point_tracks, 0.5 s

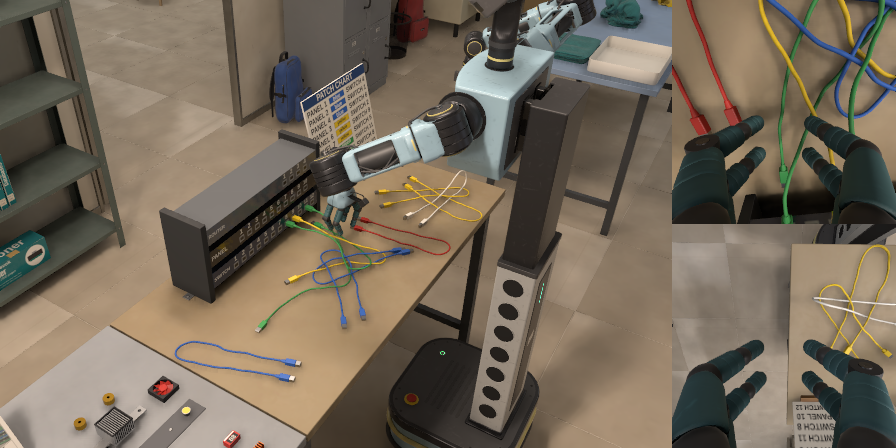R 425 -371 2181, 0 81 58, -53 50 -69, 37, tips 19 -27 131, 19 27 131, -19 27 131, -19 -27 131. L 18 1 1976, -1 81 59, -66 44 -61, 39, tips 19 27 131, 19 -27 131, -19 -27 131, -19 27 131. Base. Camera 1219, 0 -81 -59
0: (469.9, 74.3, 2.111)
1: (469.0, 105.7, 2.201)
2: (462.1, 112.4, 2.161)
3: (0.019, -0.027, 0.131)
4: (0.019, 0.027, 0.131)
5: (-0.019, 0.027, 0.131)
6: (-0.019, -0.027, 0.131)
10: (341.5, 189.3, 1.905)
11: (334.5, 227.8, 1.958)
12: (347.5, 219.1, 1.994)
13: (0.019, 0.027, 0.131)
14: (0.019, -0.027, 0.131)
15: (-0.019, -0.027, 0.131)
16: (-0.019, 0.027, 0.131)
base: (0.000, 0.000, 0.000)

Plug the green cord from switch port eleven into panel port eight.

0: (470.1, 74.3, 2.110)
1: (469.2, 105.7, 2.200)
2: (462.2, 112.4, 2.161)
10: (345.2, 191.8, 1.913)
11: (338.2, 230.1, 1.965)
12: (351.1, 221.5, 2.001)
13: (0.018, 0.028, 0.131)
14: (0.019, -0.028, 0.132)
16: (-0.019, 0.028, 0.131)
